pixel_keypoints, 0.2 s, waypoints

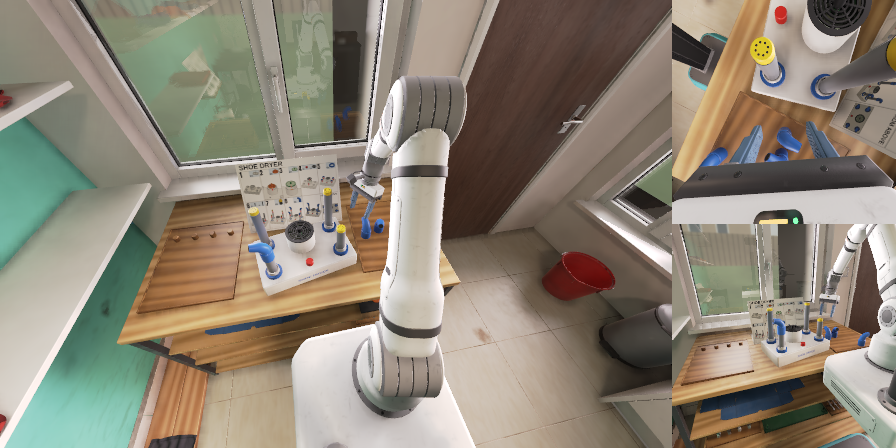R 88 -52 832, -19 76 62, -67 -56 49, 62. Base. Head -12 49. Camera 790, 0 -66 -75

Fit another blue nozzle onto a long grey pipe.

R543437561542487554526471549
